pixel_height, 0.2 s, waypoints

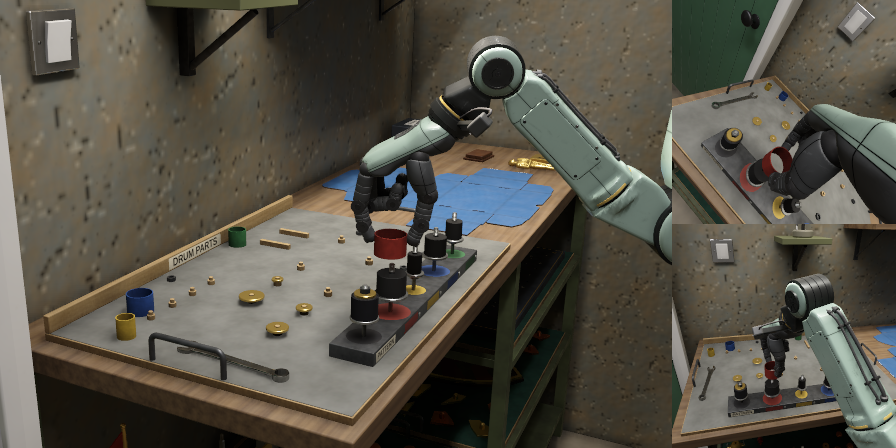R 82 365 1083, 0 100 1, -98 -1 21, 24, tips 19 27 149, 20 87 150, 8 53 83, -14 50 74. Base. Camera 514, 0 31 95, 100 -1 0

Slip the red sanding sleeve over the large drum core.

R393236143499500499485t501505499i501495499m500500500r500500500 B500500500
